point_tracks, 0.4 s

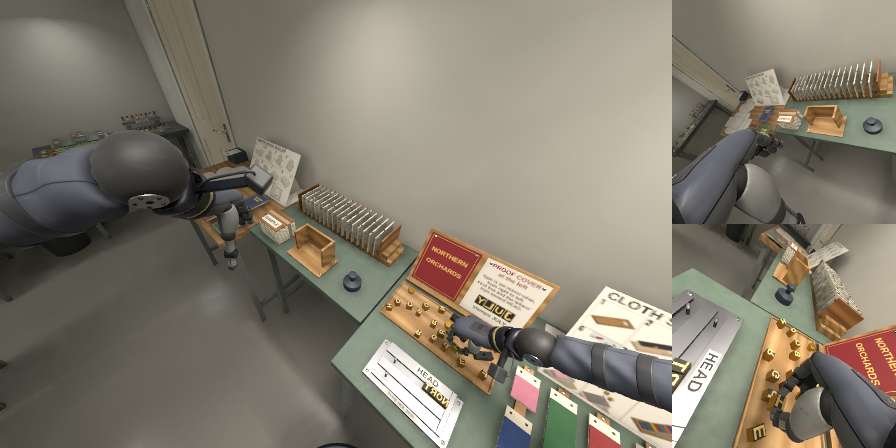R 349 353 650, 0 77 64, -55 -53 64, 7, tips 15 31 124, 16 61 125, 7 45 63, -10 42 56, -22 42 51. L -182 28 426, 0 76 64, 10 64 -76, 96, tips 15 12 123, 21 -106 124, 4 -106 125, -13 -107 122, -28 -104 102. Base. Camera 1616, 0 -76 -65
0: (471.4, 325.1, 0.573)
1: (459.6, 348.9, 0.641)
2: (451.3, 340.7, 0.658)
3: (0.015, 0.031, 0.124)
4: (0.016, 0.061, 0.125)
5: (0.007, 0.045, 0.063)
6: (-0.010, 0.042, 0.056)
7: (-0.022, 0.042, 0.051)
10: (218.0, 182.3, 0.349)
11: (231.4, 261.5, 0.382)
12: (245.6, 218.8, 0.470)
13: (0.015, 0.012, 0.123)
14: (0.021, -0.106, 0.124)
15: (0.004, -0.106, 0.125)
16: (-0.013, -0.107, 0.122)
17: (-0.028, -0.104, 0.102)
base: (0.000, 0.000, 0.000)

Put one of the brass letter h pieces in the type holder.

0: (465.1, 330.9, 0.562)
1: (451.8, 353.7, 0.632)
2: (447.0, 346.5, 0.646)
3: (0.016, 0.045, 0.120)
4: (0.017, 0.050, 0.121)
6: (-0.011, 0.043, 0.056)
10: (217.9, 182.2, 0.349)
11: (231.4, 261.4, 0.382)
12: (245.6, 218.7, 0.470)
